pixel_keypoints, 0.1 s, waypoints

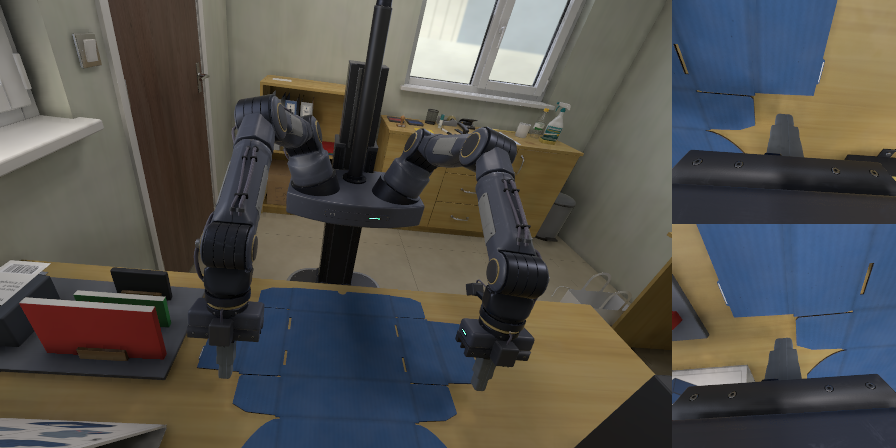R -188 248 543, -11 96 26, 99 10 8, 0. L 264 291 584, -12 94 33, 99 10 8, 0. Base. Camera 560, 12 -84 -53

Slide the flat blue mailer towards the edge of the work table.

R393638526384727524398728525 L653668525641745524631745524 B500500500
